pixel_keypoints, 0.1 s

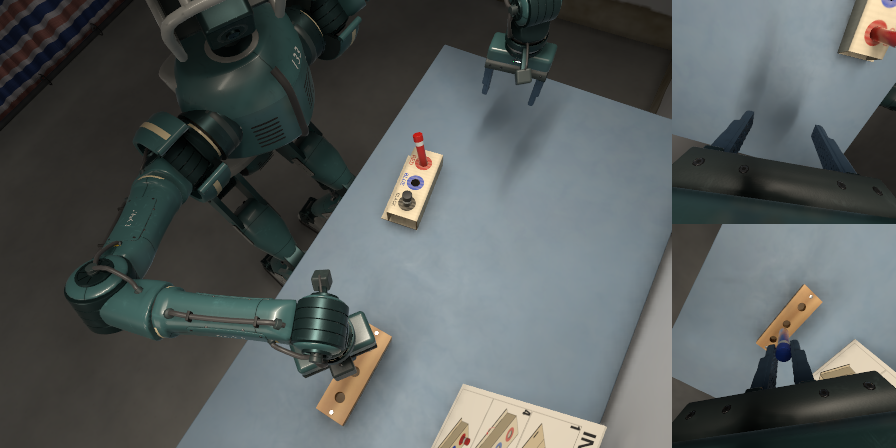R 9 209 731, 13 44 89, 92 -38 5, 19. L 348 -265 934, 12 43 89, -90 -33 28, 81. Base. Camera 907, -12 -43 -89

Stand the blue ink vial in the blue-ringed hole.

R508616531508654527526642527 L685234500 B500500500
